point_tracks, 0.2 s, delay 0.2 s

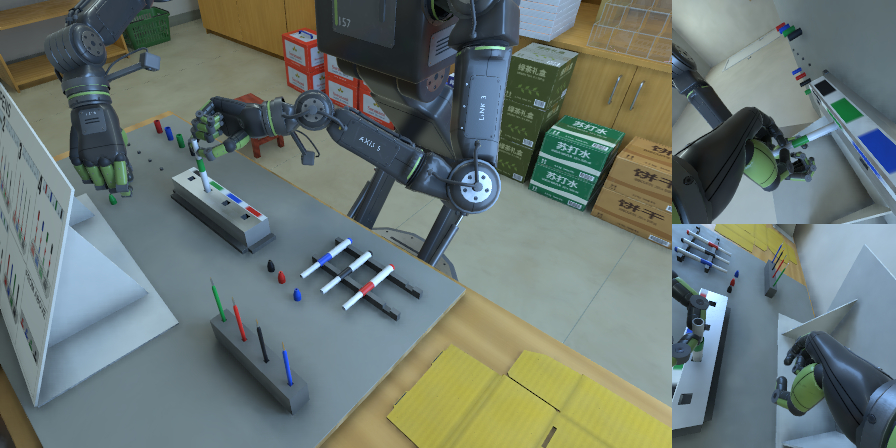R -343 -58 737, 3 75 66, 32 62 -72, 9, tips 18 30 106, 18 65 107, 6 43 74, -10 40 66, -22 39 60. L -246 -123 759, -74 58 -33, 65 52 -55, 0, tips 17 -36 106, 19 -54 108, 7 -45 63, -10 -43 56, -22 -42 51. Base. Camera 1361, -3 -75 -66
0: (100.6, 123.1, 0.658)
1: (128.3, 183.1, 0.748)
2: (128.1, 193.1, 0.727)
3: (0.018, 0.030, 0.106)
4: (0.018, 0.065, 0.107)
5: (0.006, 0.043, 0.074)
6: (-0.010, 0.040, 0.066)
7: (-0.022, 0.039, 0.060)
10: (247.5, 115.6, 0.798)
11: (193.4, 153.6, 0.754)
12: (187.9, 148.5, 0.765)
13: (0.017, -0.036, 0.106)
14: (0.019, -0.054, 0.108)
15: (0.007, -0.045, 0.063)
16: (-0.010, -0.043, 0.056)
17: (-0.022, -0.042, 0.051)
base: (0.000, 0.000, 0.000)

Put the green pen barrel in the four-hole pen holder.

3: (0.018, 0.029, 0.106)
5: (0.006, 0.043, 0.075)
6: (-0.010, 0.040, 0.065)
7: (-0.020, 0.039, 0.060)
10: (248.4, 120.3, 0.805)
11: (194.8, 158.2, 0.760)
12: (189.3, 153.1, 0.771)
13: (0.018, -0.042, 0.104)
14: (0.020, -0.048, 0.105)
15: (0.007, -0.044, 0.063)
16: (-0.010, -0.042, 0.056)
17: (-0.021, -0.041, 0.052)
